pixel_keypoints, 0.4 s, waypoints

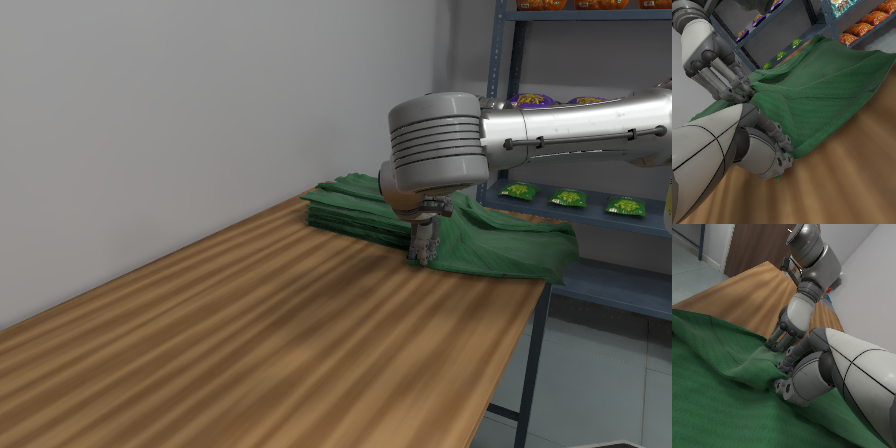R 240 -36 1172, -2 94 33, -63 24 -73, 0, tips 18 45 132, 25 61 135, 6 61 135, -11 56 132. L 183 75 1079, 2 92 39, -45 36 -82, 0, tips 18 -48 132, 26 -62 135, 6 -61 134, -11 -56 132. Base. Camera 475, 0 -93 -36

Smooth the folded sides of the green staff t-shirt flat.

R610396503608471507601476499t498491502i500504501m500504501r500509500 L589473500t501489495i498511496m500502499r500500500 B500500500
